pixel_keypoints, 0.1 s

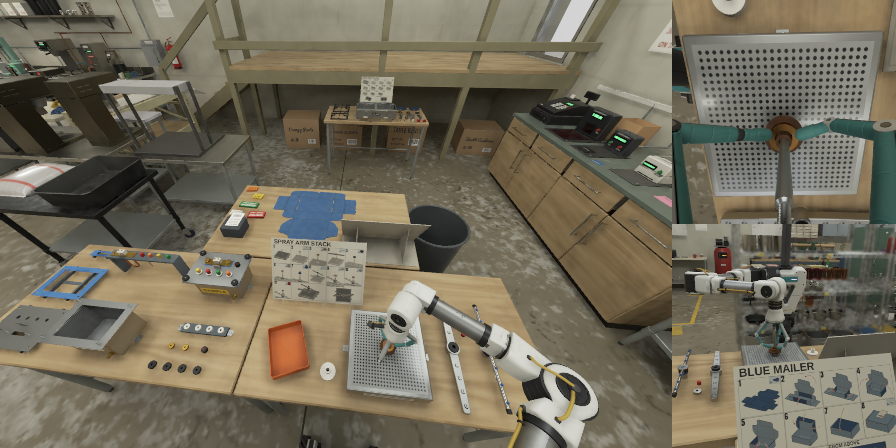R 195 459 839, 0 73 68, 60 -55 58, 34, tips 0 -24 167, 20 11 167, -20 12 167. Base. Camera 982, 0 -73 -68

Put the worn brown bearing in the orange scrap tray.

R556663505547689509553675501t500501500i500500500m500500500 B500500500
